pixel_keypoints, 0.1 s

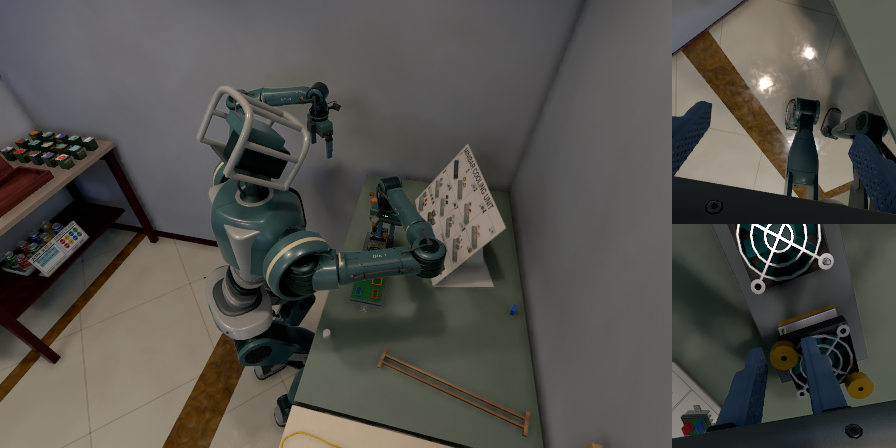R 175 35 1269, 3 72 69, -93 -23 28, 28. L -55 -288 1356, 3 72 69, 51 59 -63, 110. Base. Camera 1011, -2 -72 -69

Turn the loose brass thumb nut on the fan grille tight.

R551475500551515502546512498 L483341500 B500500500
